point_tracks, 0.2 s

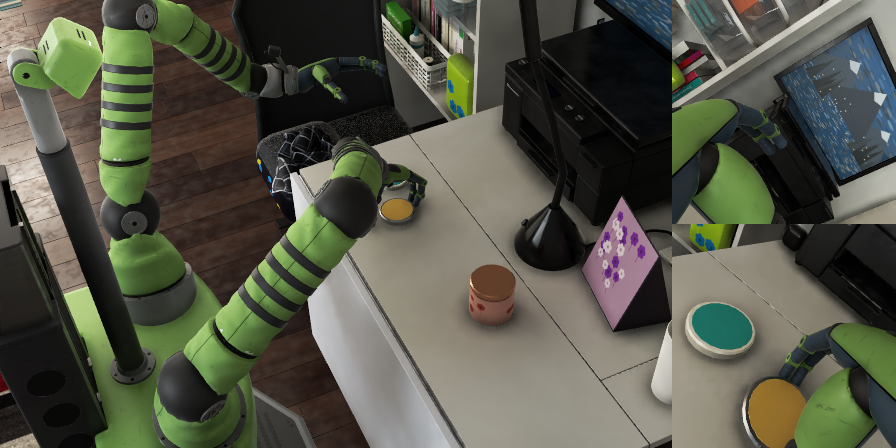R 126 -30 2034, 7 72 69, 82 -44 37, 100, tips 15 -17 143, 23 98 144, 6 99 144. L 57 -304 1994, 79 38 -49, -61 53 -58, 118, tips 15 27 141, 23 -110 144, 6 -110 144. Camera 1414, -7 -72 -69
0: (390.0, 168.7, 1.951)
1: (370.0, 221.6, 2.012)
2: (413.0, 197.9, 2.057)
3: (0.015, -0.017, 0.143)
4: (0.023, 0.098, 0.144)
5: (0.006, 0.099, 0.144)
10: (318.1, 67.3, 2.052)
11: (341.6, 97.9, 1.954)
12: (379.5, 69.7, 2.034)
13: (0.015, 0.027, 0.141)
14: (0.023, -0.110, 0.144)
15: (0.006, -0.110, 0.144)

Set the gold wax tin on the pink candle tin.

0: (381.0, 173.5, 1.942)
1: (361.3, 226.7, 2.002)
2: (404.6, 202.9, 2.047)
10: (318.0, 67.3, 2.052)
11: (341.6, 97.9, 1.954)
12: (379.4, 69.7, 2.034)
